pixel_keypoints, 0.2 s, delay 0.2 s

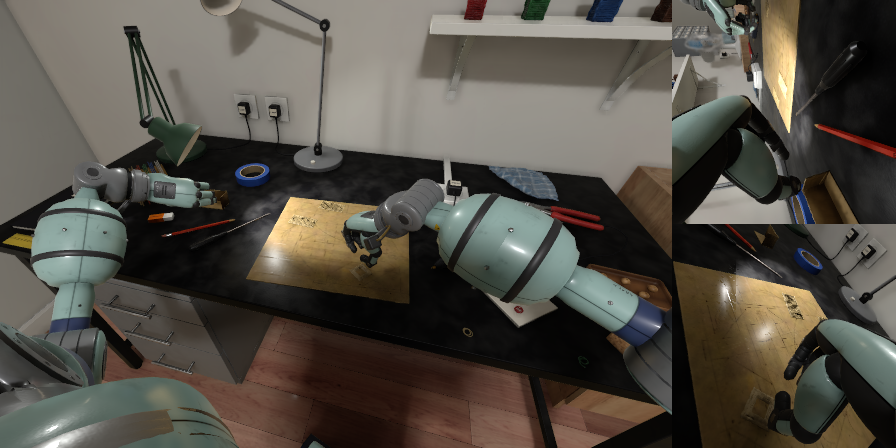R 49 70 611, 0 76 65, -56 -54 63, 7, tips 17 31 107, 18 63 108, 6 43 74, -10 40 66. L -323 -64 714, 17 -7 98, -98 -13 16, 12, tips 15 -28 124, 15 -65 125, 6 -43 75, -10 -41 66. Camera 476, -1 -77 -64

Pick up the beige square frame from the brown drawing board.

R525485503526558500516544506t500500499i499501500m500500500r500499500 L337460515367460513378462513t500500500i500500500m500500500r500500500
